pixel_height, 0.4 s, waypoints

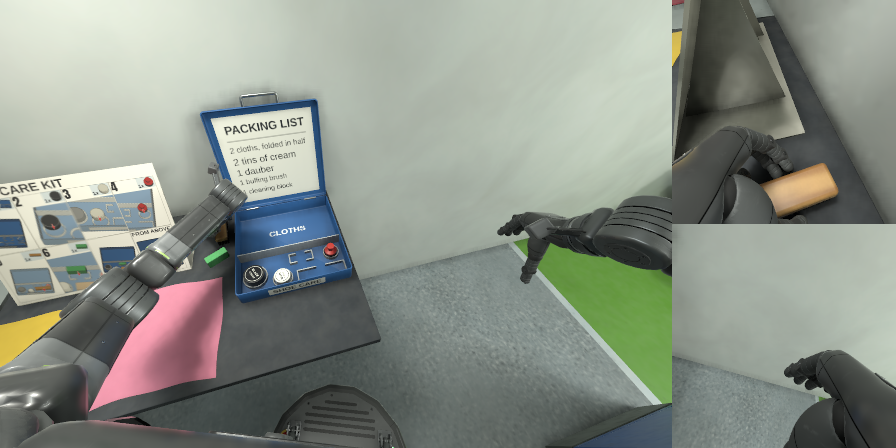R 375 437 303, 0 100 0, 9 0 100, 96, tips 15 -12 123, 21 106 124, 4 106 125, -13 107 122, -28 104 102. L -375 600 539, -3 85 52, 93 -17 33, 45, tips 15 -17 124, 24 -77 126, 7 -77 125, -10 -41 66, -21 -39 60. Base. Head 5 48. Camera 631, 0 75 66, 100 0 0

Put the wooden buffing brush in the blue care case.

R514252194500500500500 L219220031500500500474t500490499i499508499m499506500r500500500l501500499 B500500500
